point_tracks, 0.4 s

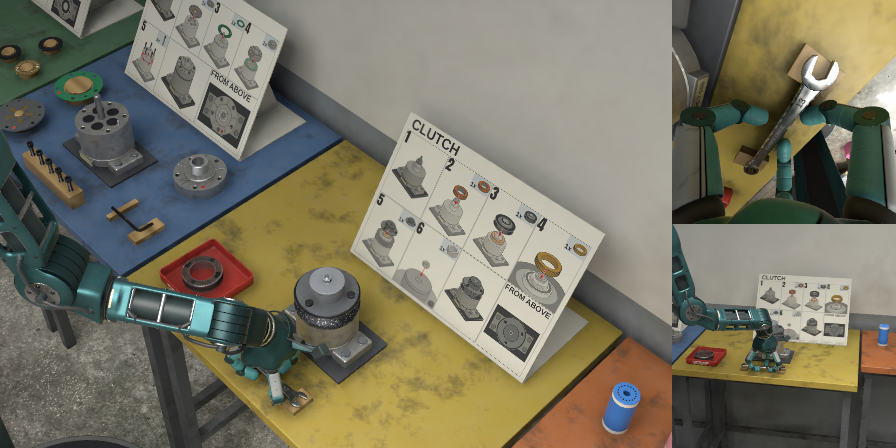R -112 269 1616, 0 69 73, -71 52 -49, 40, tips 0 -28 137, 25 14 136, -25 14 137. Camera 2177, 0 -69 -72
0: (265.4, 338.4, 1.529)
1: (282.4, 370.1, 1.631)
2: (256.2, 391.2, 1.601)
3: (0.000, -0.028, 0.137)
4: (0.025, 0.014, 0.136)
5: (-0.025, 0.014, 0.137)

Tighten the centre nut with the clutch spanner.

0: (265.4, 338.4, 1.529)
1: (279.3, 372.6, 1.627)
2: (259.3, 388.7, 1.605)
3: (0.000, -0.021, 0.135)
4: (0.017, 0.010, 0.135)
5: (-0.017, 0.010, 0.135)
